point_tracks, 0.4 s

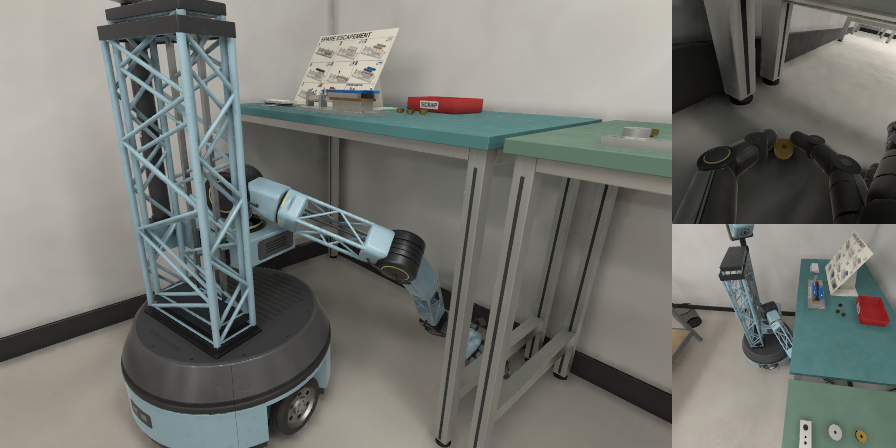R 583 490 1372, 82 53 -20, -35 21 -91, 16, tips 0 -21 176, 30 126 155, 0 18 178, -30 124 157. Base. Camera 951, 1 -94 -35
0: (470.8, 342.4, 1.396)
1: (501.1, 359.9, 1.389)
2: (501.5, 365.4, 1.356)
3: (0.000, -0.021, 0.176)
4: (0.030, 0.126, 0.155)
5: (0.000, 0.018, 0.178)
6: (-0.030, 0.124, 0.157)
base: (0.000, 0.000, 0.000)

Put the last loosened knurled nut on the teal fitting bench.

0: (462.1, 340.4, 1.407)
1: (492.1, 357.3, 1.402)
2: (492.5, 362.7, 1.369)
4: (0.030, 0.127, 0.155)
6: (-0.030, 0.128, 0.154)
base: (0.000, 0.000, 0.001)
